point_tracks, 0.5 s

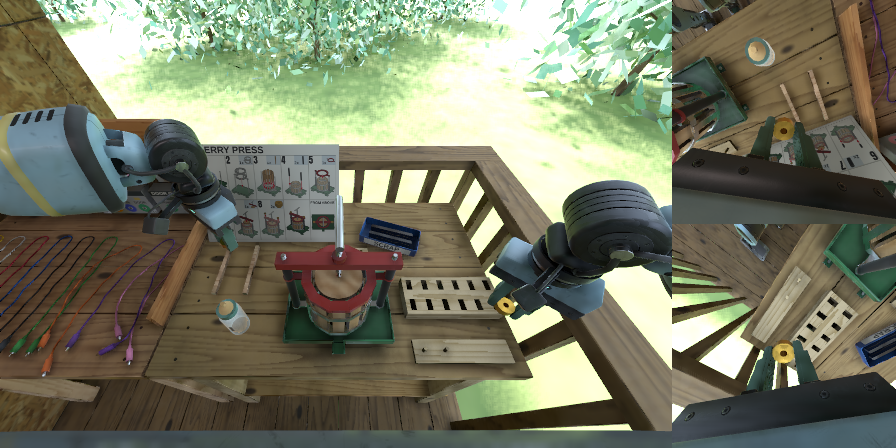R 290 138 411, 0 67 75, -75 -49 44, 26. L -228 34 500, 0 66 75, -79 -45 41, 26. Base. Head 0 48. Camera 587, 0 -67 -75
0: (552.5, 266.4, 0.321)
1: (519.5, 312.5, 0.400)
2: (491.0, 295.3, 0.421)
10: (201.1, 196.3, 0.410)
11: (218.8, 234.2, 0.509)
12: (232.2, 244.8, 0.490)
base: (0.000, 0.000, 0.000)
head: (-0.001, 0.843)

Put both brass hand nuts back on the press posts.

0: (503.6, 225.4, 0.302)
1: (471.6, 274.5, 0.391)
2: (458.7, 273.3, 0.392)
10: (218.8, 184.8, 0.353)
11: (236.6, 236.5, 0.442)
12: (247.9, 234.8, 0.445)
